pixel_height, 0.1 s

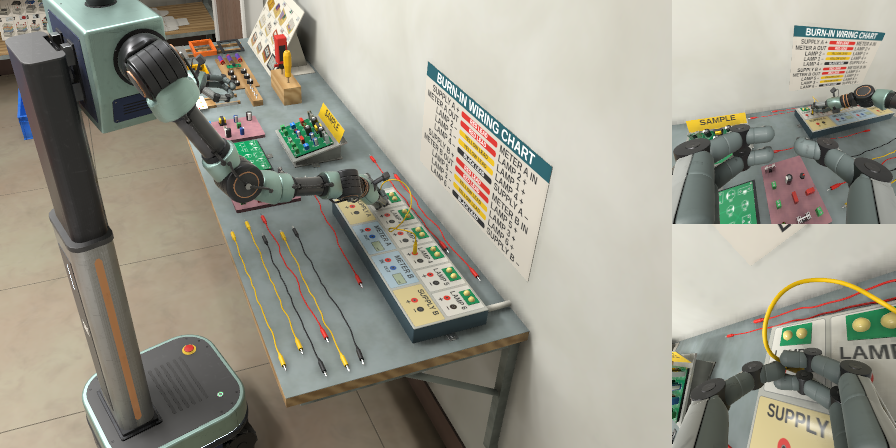R 127 1112 1683, 42 58 70, 45 54 -71, 0, tips 0 -7 130, 12 4 131, -12 -3 129. L -297 874 1847, 95 33 -1, -1 0 -100, 18, tips 0 18 130, 12 -17 130, -12 -17 130. Base. Camera 1197, 0 59 81, 100 0 0

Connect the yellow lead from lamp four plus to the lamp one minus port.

R378197071499500501500t500516488i500485491m500492494 L233093323500500500501t500501499i500500500m500500500 B500500500
